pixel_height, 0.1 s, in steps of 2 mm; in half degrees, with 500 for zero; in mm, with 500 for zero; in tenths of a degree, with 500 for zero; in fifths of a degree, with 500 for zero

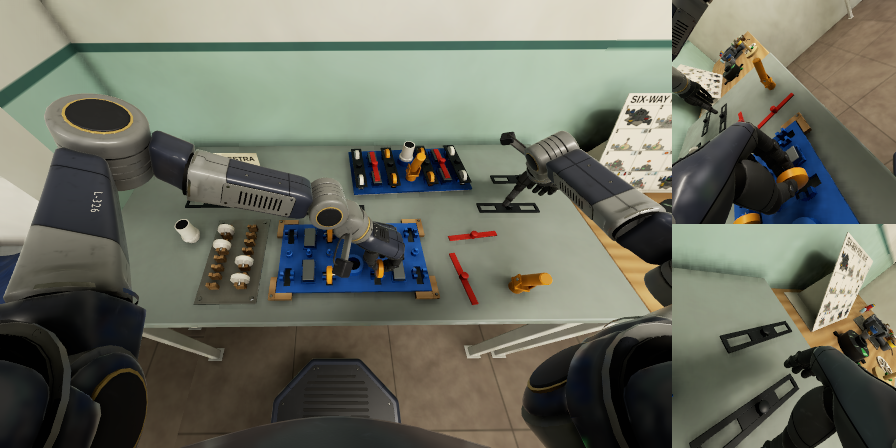R 527 543 480, 0 100 0, 86 0 51, 96, tips 15 -12 123, 22 105 124, 4 107 125, -12 107 121, -28 104 102. L 104 532 251, 3 100 0, -100 3 3, 9, tips 15 -35 124, 20 -58 126, 4 -59 125, -13 -52 121, -28 -53 109. Base. Head 0 55. Camera 1445, 0 82 57, 100 0 0

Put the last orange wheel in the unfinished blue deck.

R519194451t500500500i498500500m500493500r500499501l500500500 L380265457500500500491t503481493i500514495m501506497r500499500l500499499 B500500500 E500500
